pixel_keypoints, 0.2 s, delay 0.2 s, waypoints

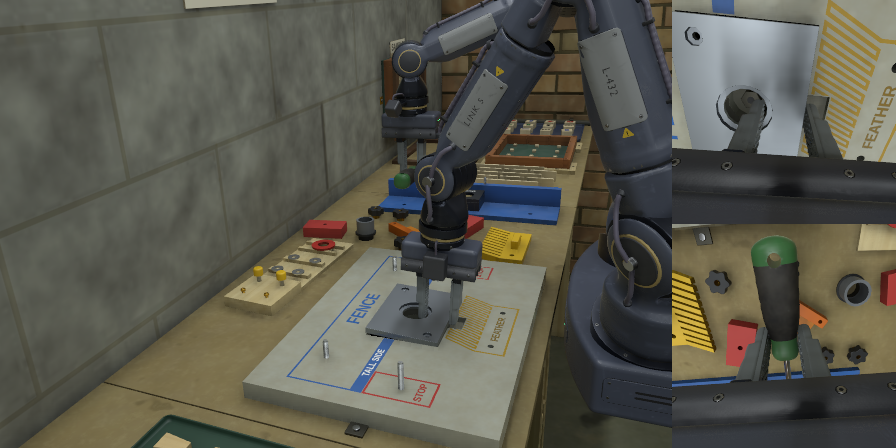R 157 -109 1240, 6 94 35, -91 -9 40, 25. L 158 136 929, 2 93 38, 92 14 -38, 37. Base. Camera 503, -6 -93 -35

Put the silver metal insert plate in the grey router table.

R573333500579420504570419496 L606527500609634508596631493 B500500500
